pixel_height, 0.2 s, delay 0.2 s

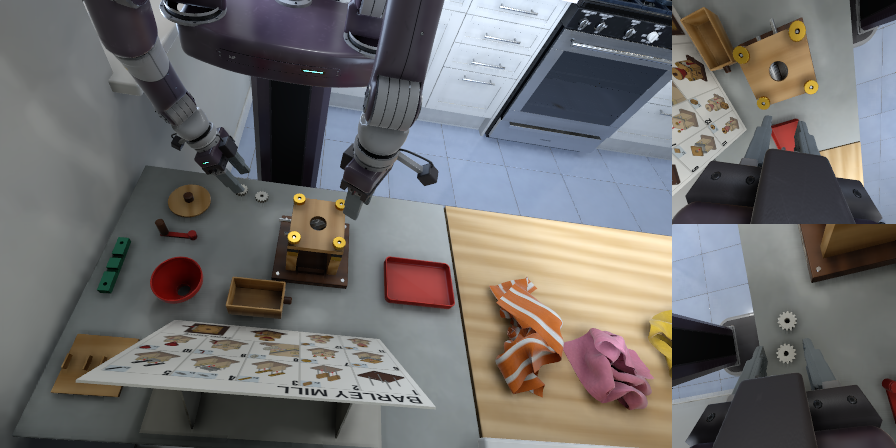R -139 664 555, 50 86 -5, -9 0 -100, 52. L 115 491 376, 0 100 0, 55 0 84, 34. Base. Camera 716, 12 83 55, 99 -15 0

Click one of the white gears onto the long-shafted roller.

R240180043 L357203225 B500500500
